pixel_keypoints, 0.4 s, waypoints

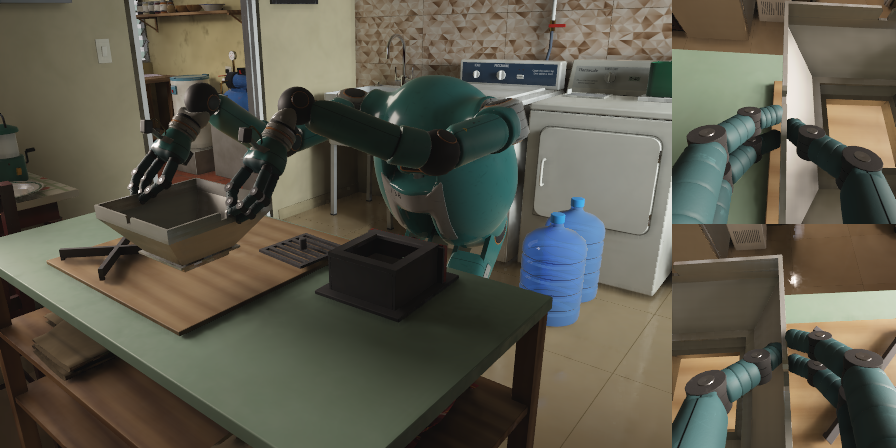R -380 -55 1124, -44 86 -26, -76 -19 62, 0, tips 0 -7 144, 12 8 145, -12 8 146. L -179 -23 1018, -45 85 -27, -75 -20 63, 0, tips 0 7 145, 12 -7 146, -12 -7 146. Base. Camera 489, -3 -94 -33

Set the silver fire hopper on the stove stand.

R338381500310456500304454500t500527482i500479489m500476487 L431396500395476502404480498t500472482i500523488m500525487 B482518499
